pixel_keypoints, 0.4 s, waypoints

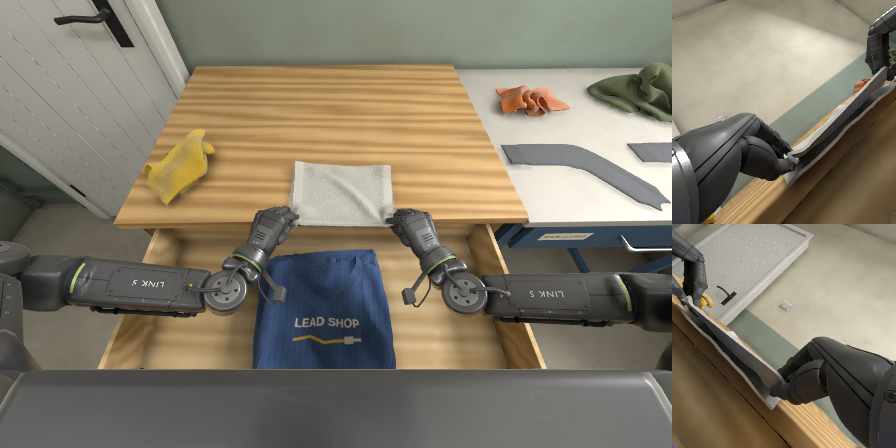R 123 -5 564, -31 -24 92, -26 -91 -33, 0, tips 14 31 105, 19 42 106, 2 39 106, -11 38 102, -24 39 92. L -94 -8 565, 31 -24 92, -26 91 33, 0, tips 12 -34 104, 18 -47 107, 4 -40 104, -11 -39 103, -23 -40 92. Base. Head 0 57. Camera 636, 0 -54 -84

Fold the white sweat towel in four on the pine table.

R591523497557506499554490495t501515495i498491496m501496498r500501500l500501500 L423520498454501498456489498t502489495i499511496m500501499r500499500 B500500500
